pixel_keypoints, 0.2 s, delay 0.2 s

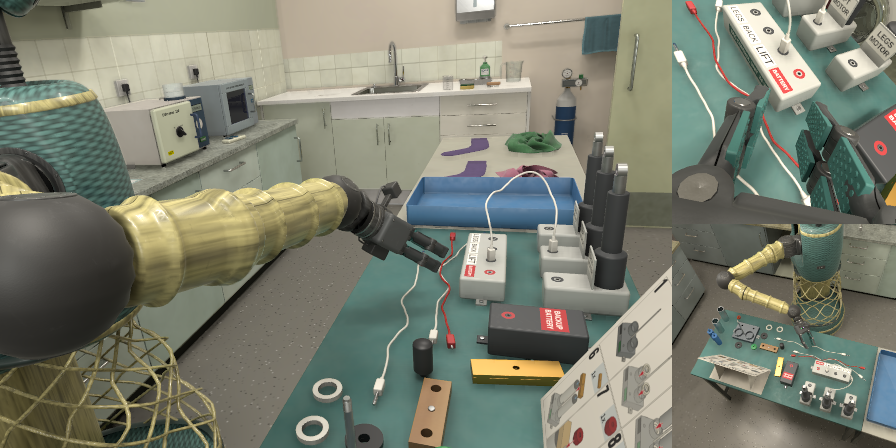R 169 53 895, 74 38 55, 48 26 -84, 38. Camera 519, -9 -93 -36

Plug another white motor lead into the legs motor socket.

R542497430561547448589563444
